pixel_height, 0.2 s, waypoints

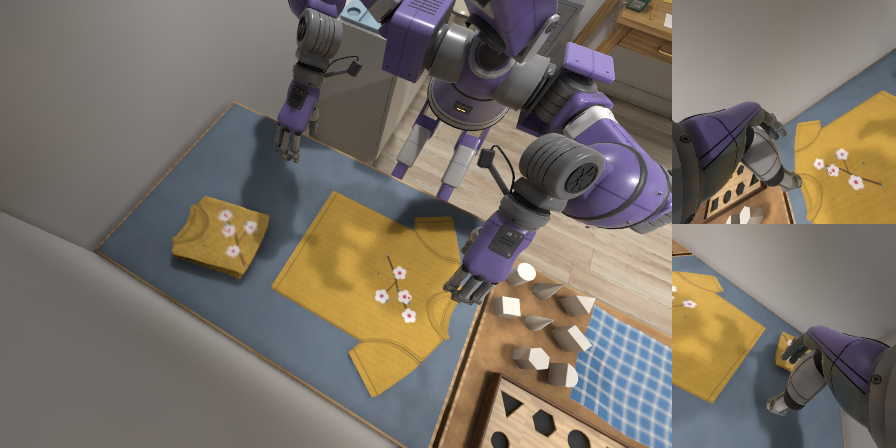R -56 572 453, 0 100 1, -49 1 -87, 67, tips 15 8 125, 21 89 126, 4 92 125, -12 90 122. L 238 516 144, 0 100 0, 49 0 87, 67, tips 15 -8 125, 21 -88 126, 4 -91 125, -12 -89 122. Base. Camera 785, 3 92 40, 100 -3 0

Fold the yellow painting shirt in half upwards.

R300158207499500500499t500498499i500499500m500495500r500498500 L458278255500500500499t500502500i500501500m500504500r500502500
